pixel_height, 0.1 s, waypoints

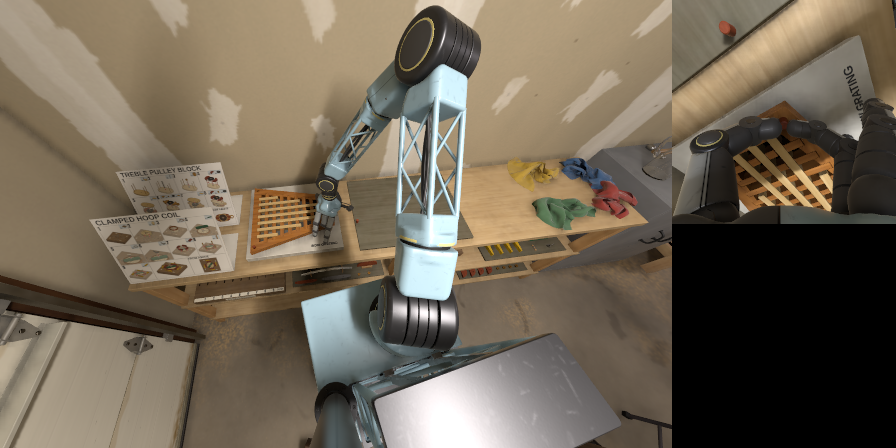R -25 865 580, 1 100 1, -44 1 -90, 5, tips 0 -15 157, 30 108 170, 0 13 159, -30 96 176. Base. Head -16 57. Camera 930, 0 84 54, 100 0 0

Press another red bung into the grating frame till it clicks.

R330220052500500500495t500516491i500496502m500473482r500500500 B500500500 E502500
